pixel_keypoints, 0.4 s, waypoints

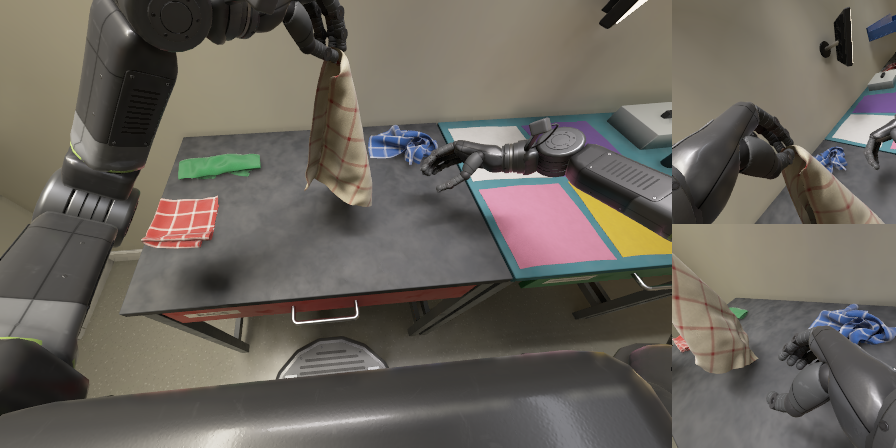R 227 -109 584, -75 57 34, -36 -78 51, 47, tips 15 16 124, 21 77 125, 4 78 126, -12 78 121, -27 80 109. L -4 -253 369, 48 19 86, -43 90 5, 0, tips 16 -42 123, 21 -57 125, 4 -57 125, -13 -52 122, -28 -54 110. Base. Head -5 56. Camera 1410, 0 -55 -84

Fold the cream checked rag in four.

R629384504588448504575421498t500500500i500500500m500500500r500500500l500500500 L396110477464228480469213479t501493497i499505498m500502499r500500500l500499500 B500500500 E501500
